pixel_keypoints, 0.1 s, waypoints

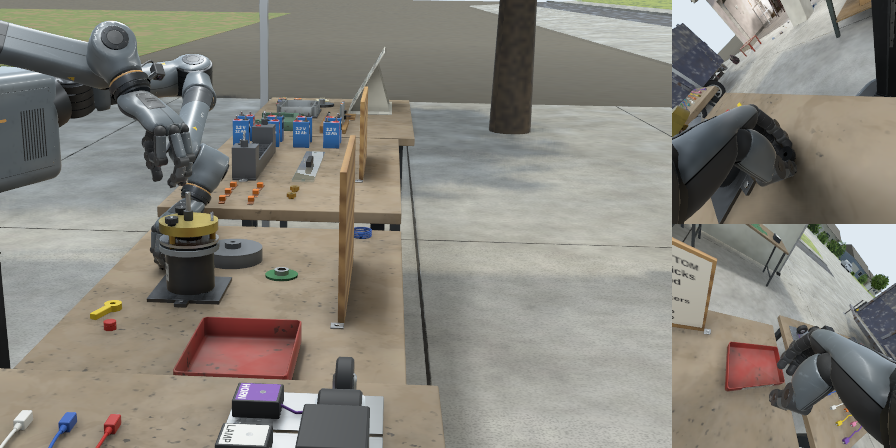R -271 -79 1389, -1 96 27, 77 18 -61, 33, tips 17 22 123, 26 71 125, 6 72 125, -13 41 67. L -350 79 1840, -1 97 26, 61 -20 76, 18, tips 17 -29 124, 25 -65 125, 6 -62 125, -14 -43 56. Base. Camera 591, 1 -96 -27

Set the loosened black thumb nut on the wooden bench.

R327314499321421500343428500t500500501i500500500m500500500r500499500 L333470500344549501327556498t500506500i501493500m500492500r500501502 B500500500
